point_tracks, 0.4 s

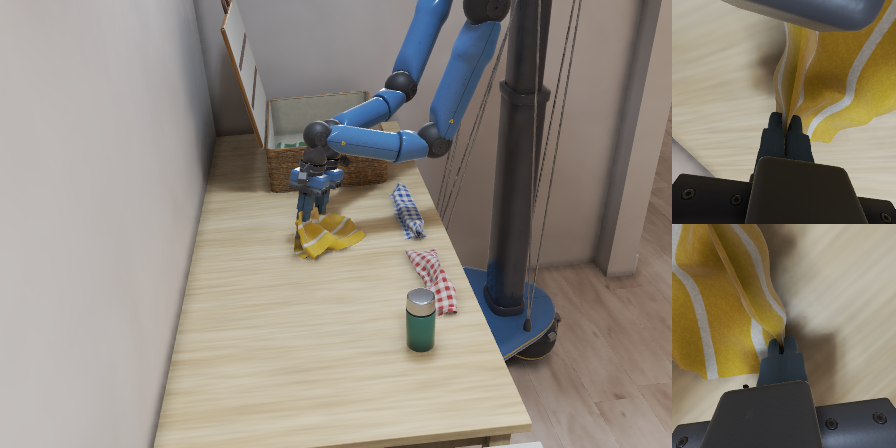R -45 -45 1803, -14 93 33, -88 -27 40, 3. L -87 -23 1680, -18 91 37, 90 31 -32, 6. Base. Camera 926, -6 -85 -52
0: (324.7, 167.4, 1.763)
1: (322.7, 208.5, 1.798)
2: (315.9, 206.4, 1.807)
10: (310.0, 172.6, 1.636)
11: (306.9, 216.0, 1.676)
12: (298.3, 213.1, 1.684)
base: (0.000, 0.000, 0.000)

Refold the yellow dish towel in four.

0: (320.1, 170.0, 1.761)
1: (320.0, 210.7, 1.800)
2: (314.5, 208.9, 1.810)
10: (293.9, 188.4, 1.640)
11: (294.2, 229.7, 1.692)
12: (286.9, 226.6, 1.703)
